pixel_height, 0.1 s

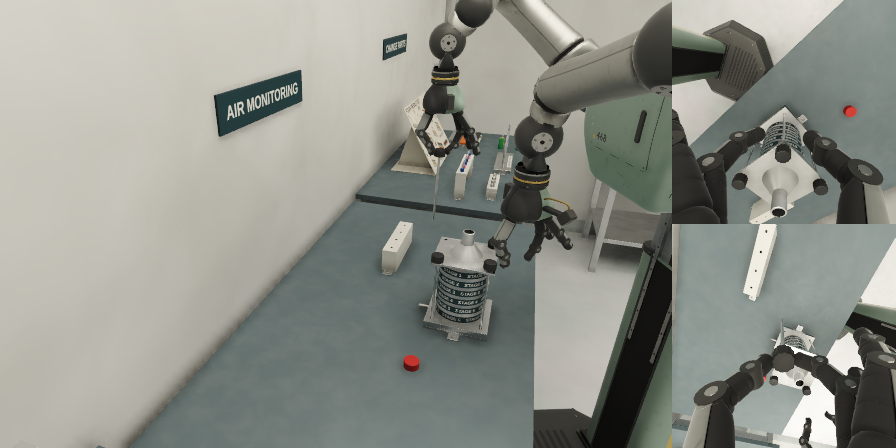R 241 314 1063, 3 100 1, 100 -3 7, 19, tips 0 -20 144, 23 78 145, 0 17 145, -23 78 145. L 343 444 780, 1 100 1, -92 2 -40, 40, tips 0 30 145, 23 -102 129, 0 -28 147, -23 -102 129. Base. Camera 681, 0 43 90, 100 1 0

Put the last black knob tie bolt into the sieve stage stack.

R447150375499475499486t500516494i500500500m500475489r500500500 L517255237500500500499t500500499i500500500m500500500r500500500 B500500500
